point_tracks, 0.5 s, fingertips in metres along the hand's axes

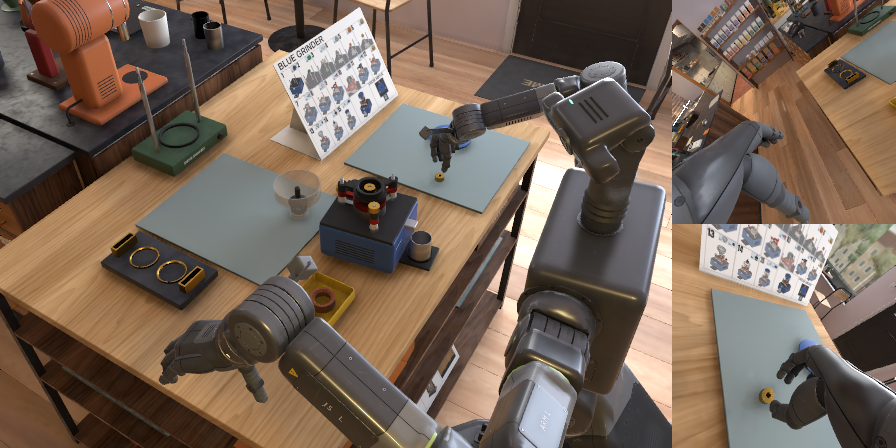R 283 -165 1758, 3 74 68, -23 -65 72, 32, tips 15 23 124, 24 70 126, 6 70 125, -10 40 66, -21 39 59. L -151 203 865, 2 73 68, 90 29 -34, 96, tips 15 12 123, 21 -106 124, 4 -106 125, -13 -107 122, -28 -104 102. Base. Camera 1142, -2 -73 -68
0: (444.1, 124.1, 1.677)
1: (443.6, 167.3, 1.739)
2: (437.0, 156.0, 1.776)
3 thumb: (0.015, 0.023, 0.124)
4 index: (0.024, 0.070, 0.126)
5 middle: (0.006, 0.070, 0.125)
6 ring: (-0.010, 0.040, 0.066)
7 little: (-0.021, 0.039, 0.059)
10: (207.1, 319.3, 0.784)
11: (258.6, 393.3, 0.845)
12: (185.0, 361.2, 0.884)
13 thumb: (0.015, 0.012, 0.123)
14 index: (0.021, -0.106, 0.124)
15 middle: (0.004, -0.106, 0.125)
16 ring: (-0.013, -0.107, 0.122)
17 little: (-0.028, -0.104, 0.102)
base: (0.000, 0.000, 0.000)

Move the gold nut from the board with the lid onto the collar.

0: (443.2, 124.1, 1.676)
1: (442.6, 167.3, 1.739)
2: (436.1, 155.9, 1.776)
4 index: (0.023, 0.070, 0.126)
10: (206.9, 319.4, 0.784)
11: (258.5, 393.3, 0.845)
12: (184.9, 361.3, 0.885)
